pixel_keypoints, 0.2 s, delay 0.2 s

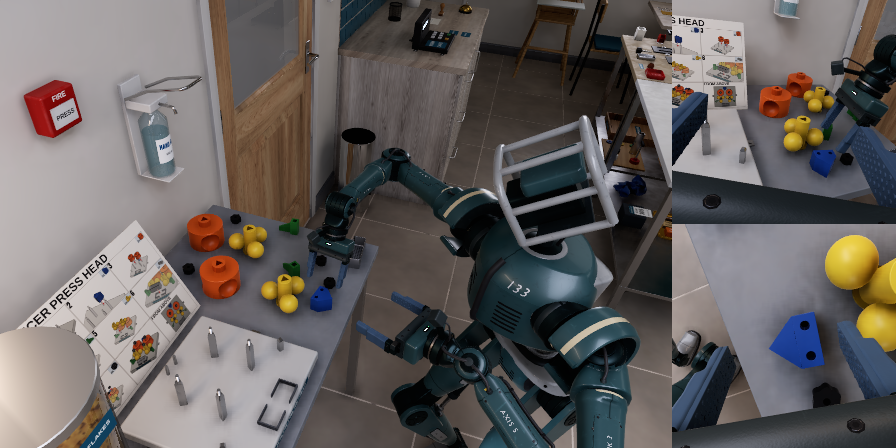R -30 144 1365, -19 92 33, -89 -31 34, 79. L 90 180 1032, -76 -37 53, 65 -39 65, 110. Base. Camera 1078, 4 -78 -62

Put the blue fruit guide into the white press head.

R495526508503595508471576508 L593674500 B500500500
